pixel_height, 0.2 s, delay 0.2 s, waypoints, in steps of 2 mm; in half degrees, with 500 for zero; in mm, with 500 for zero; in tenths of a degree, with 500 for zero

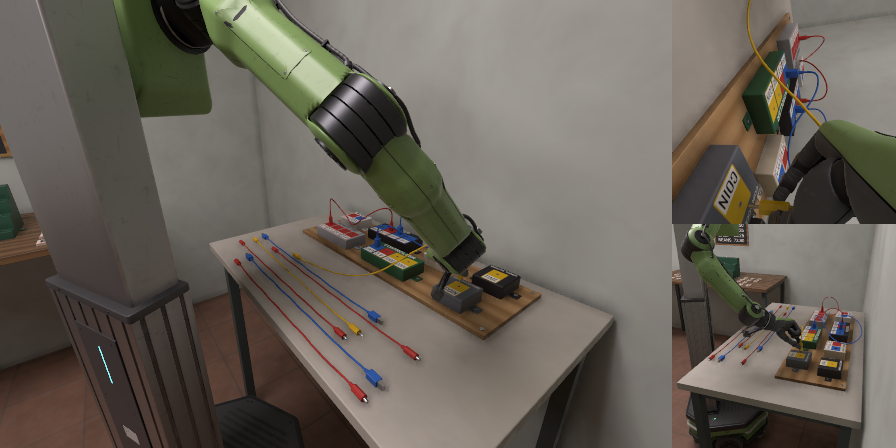R 273 364 642, 66 66 36, -42 -7 90, 2, tips 14 34 124, 18 56 125, 7 44 63, -10 38 58. Base. Camera 1258, -1 36 93, 100 2 0

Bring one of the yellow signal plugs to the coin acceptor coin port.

R457270446500500500498t503513496i501485494m500500500r500500500 B500500500
